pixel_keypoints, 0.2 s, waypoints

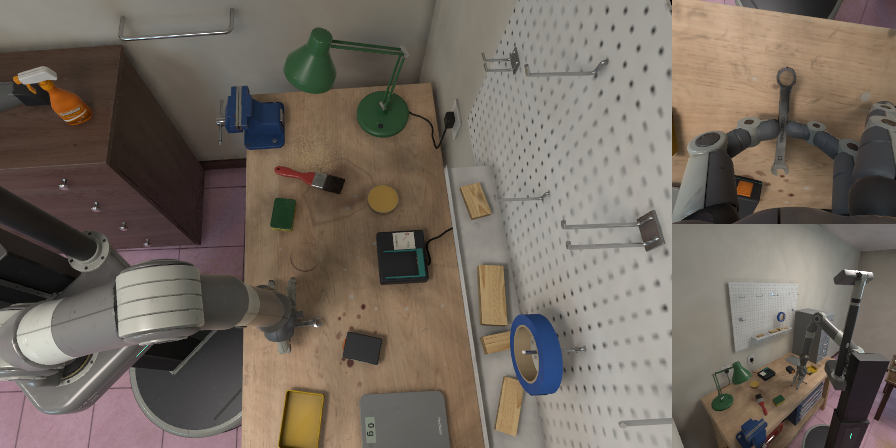R -137 275 1237, 4 34 94, -11 -93 34, 5, tips 0 -17 157, 30 117 164, 0 12 160, -30 117 163. Camera 1281, -4 -34 -94

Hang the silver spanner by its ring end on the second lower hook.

R444637472451651476451642473t500503499i500504496m500496499r500500500
